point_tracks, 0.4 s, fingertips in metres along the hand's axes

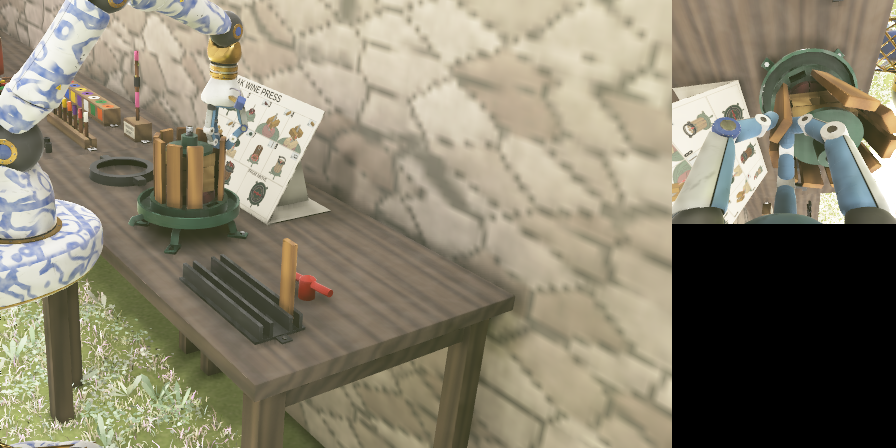R -255 -179 1796, -9 92 38, -100 -8 -5, 5, tips 0 -15 145, 5 7 142, -5 7 142. Base. Camera 764, 8 -92 -39
0: (222.0, 89.0, 1.751)
1: (225.6, 142.8, 1.797)
2: (214.2, 141.8, 1.796)
3 thumb: (0.000, -0.015, 0.145)
4 index: (0.005, 0.007, 0.142)
5 middle: (-0.005, 0.007, 0.142)
base: (0.000, 0.000, 0.000)

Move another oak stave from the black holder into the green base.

0: (222.0, 90.2, 1.752)
1: (225.7, 143.9, 1.798)
2: (214.2, 142.9, 1.797)
3 thumb: (0.000, -0.016, 0.145)
4 index: (0.006, 0.007, 0.142)
5 middle: (-0.006, 0.007, 0.142)
